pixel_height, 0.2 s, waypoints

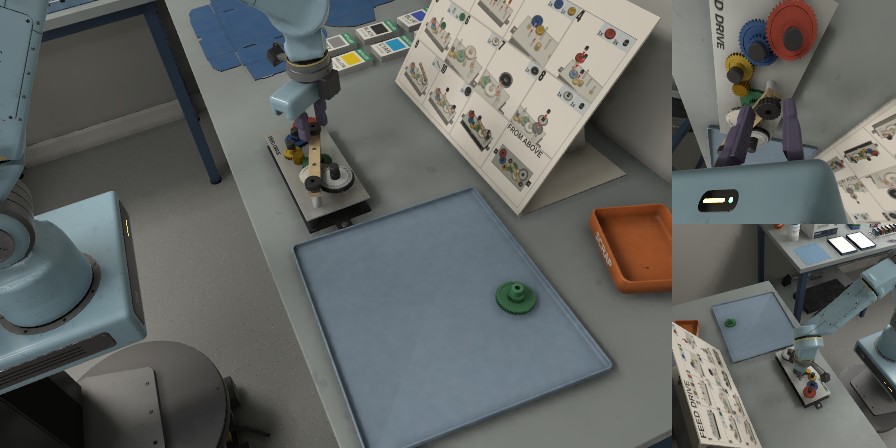R -89 503 704, 1 100 1, 59 -1 80, 34. Base. Camera 589, -9 73 68, 99 12 0

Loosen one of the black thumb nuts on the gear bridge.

R321121086500560500500 B500500500
